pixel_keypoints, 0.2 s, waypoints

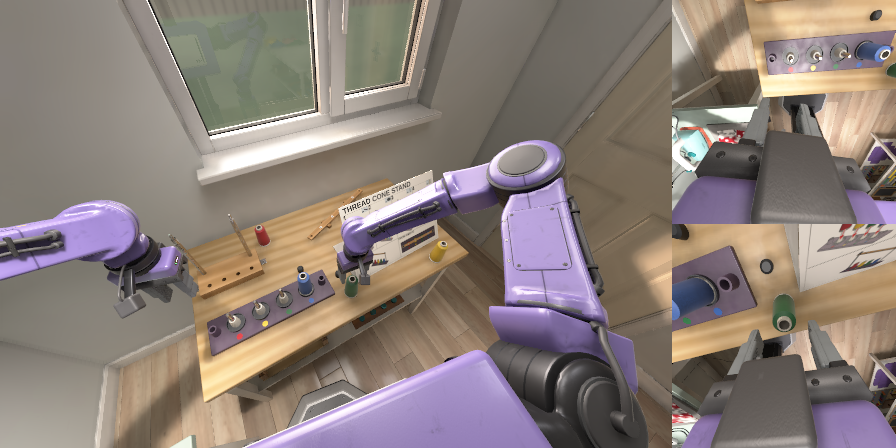R 55 161 718, 0 65 76, 92 -29 25, 66. L -332 143 474, 0 65 76, 97 -17 15, 40. Base. Camera 783, 0 -65 -76

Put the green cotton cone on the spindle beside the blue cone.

R518545514504582512528568512 L307555499 B500500500
